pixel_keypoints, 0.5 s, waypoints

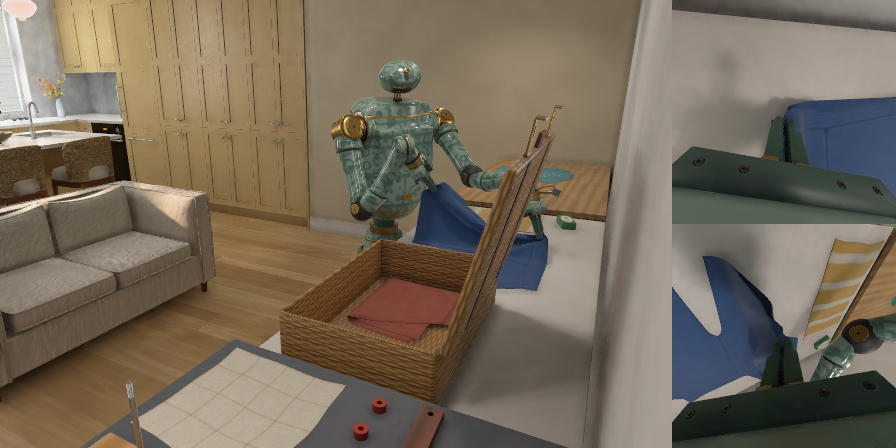R 362 -136 1782, 60 66 45, 18 -66 73, 4. L 707 40 1659, 22 97 -7, -71 11 -70, 5. Base. Camera 1405, -1 -95 -30

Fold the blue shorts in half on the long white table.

R579410500596445502596442498 L693466500701516502702515498 B521465500
